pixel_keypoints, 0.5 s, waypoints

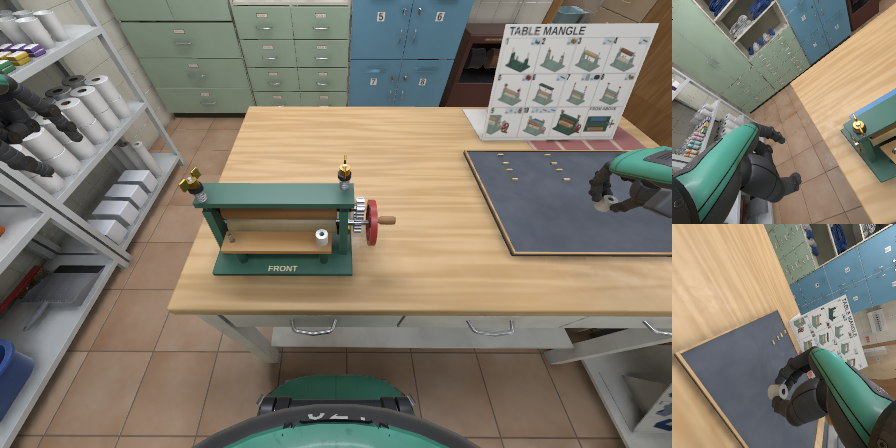R 509 -45 462, 37 48 80, -24 -78 58, 14, tips 15 32 124, 23 61 125, 5 61 125, -10 41 57, -22 41 51. L -371 -86 316, 0 60 80, 8 80 -59, 24, tips 22 -28 125, 21 -99 125, 5 -36 72, -9 -33 67, -19 -33 62. Base. Head 0 46. Camera 484, 0 -60 -80

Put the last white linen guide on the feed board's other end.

R760371396727449442716438424t502517495i499493497m500492496r499502499l501500500 L107235494195416501214385492t501500500i500500500m500500500r500500499l501500500 B500500500
